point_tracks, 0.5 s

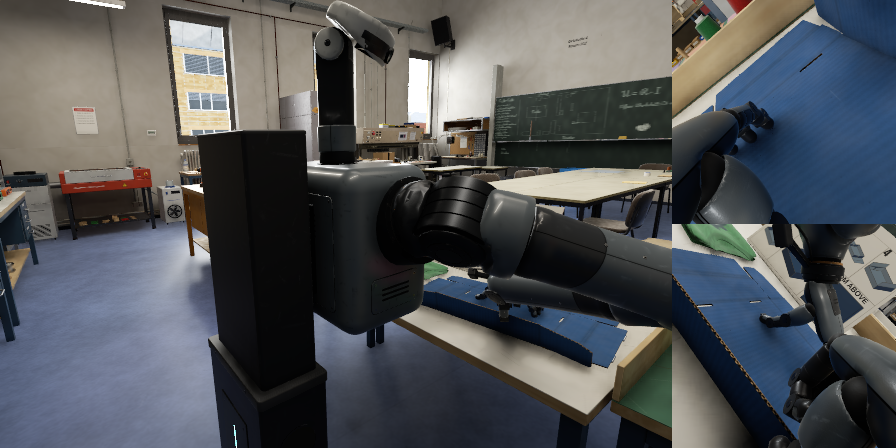R 424 227 921, 7 94 32, 41 -32 86, 1, tips 17 23 107, 24 36 72, 6 44 75, -13 40 67. L 506 252 1082, 4 98 21, -69 -13 71, 96, tips 17 37 106, 32 -130 106, 6 -131 107, -21 -131 104. Base. Camera 1292, -2 -98 -22
0: (505.6, 269.9, 0.882)
1: (501.7, 314.7, 0.912)
2: (501.8, 310.4, 0.930)
3: (0.017, 0.023, 0.107)
4: (0.024, 0.036, 0.072)
5: (0.006, 0.044, 0.075)
6: (-0.013, 0.040, 0.067)
10: (507.0, 269.1, 1.057)
11: (485.3, 301.8, 1.123)
12: (525.2, 313.1, 1.041)
13: (0.017, 0.037, 0.106)
14: (0.032, -0.130, 0.106)
15: (0.006, -0.131, 0.107)
16: (-0.021, -0.131, 0.104)
base: (0.000, 0.000, 0.000)

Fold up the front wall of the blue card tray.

0: (520.4, 267.9, 0.871)
1: (516.2, 315.6, 0.889)
2: (515.1, 312.0, 0.907)
3: (0.017, 0.022, 0.107)
6: (-0.013, 0.040, 0.066)
10: (507.1, 273.0, 1.058)
11: (484.5, 305.0, 1.125)
12: (524.2, 317.3, 1.044)
13: (0.018, 0.036, 0.107)
15: (0.006, -0.130, 0.109)
